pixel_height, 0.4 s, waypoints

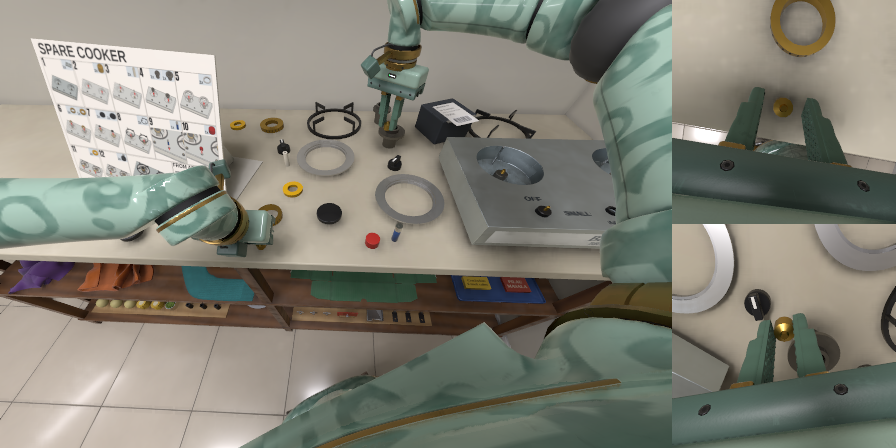R 126 288 523, -1 100 -1, -79 0 61, 18. L -157 375 245, 1 92 39, 100 0 -3, 36. Base. Camera 405, 0 80 60, 100 0 0

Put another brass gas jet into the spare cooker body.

R387121118500500500490 L258240019500500500500
